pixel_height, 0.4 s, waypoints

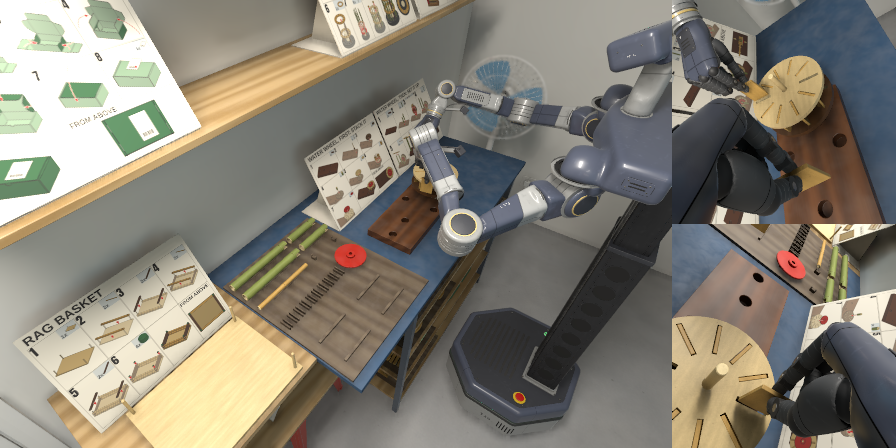R 323 807 1281, -1 100 -2, -65 -2 -76, 0, tips 15 38 125, 16 54 126, 6 44 69, -10 41 61, -22 40 55. L 285 751 1040, 0 100 0, -39 0 -92, 0, tips 15 -36 125, 17 -51 125, 6 -44 69, -10 -41 61, -22 -40 55. Base. Camera 990, -2 67 74, 100 2 0

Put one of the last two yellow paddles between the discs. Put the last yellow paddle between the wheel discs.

R423154176500500500500t501507498i501493498m500500500r501499500l501500501 L427177240500501500500t500494498i501500499m500500501r500501500l500500500 B500500500
